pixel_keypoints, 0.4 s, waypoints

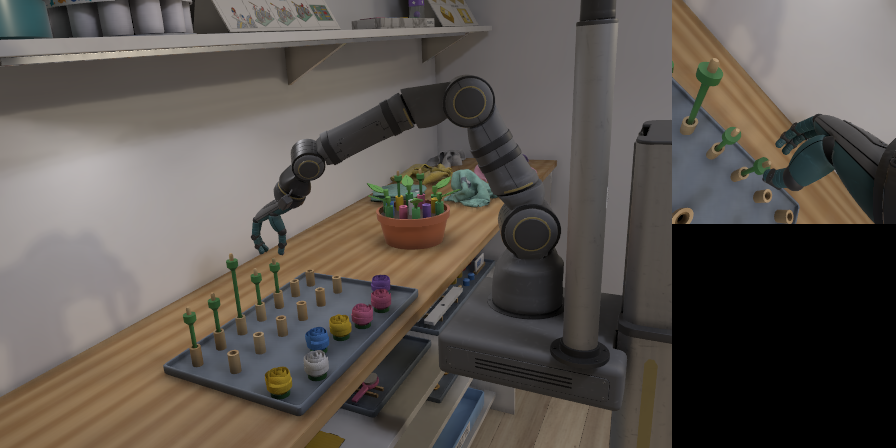R -134 52 1160, 9 95 30, -86 -7 50, 32, tips 13 17 105, 20 62 106, 6 62 105. Base. Camera 524, -8 -95 -30

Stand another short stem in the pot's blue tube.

R431473508448556506427551509t500500500i500499500m500500500 B500500500
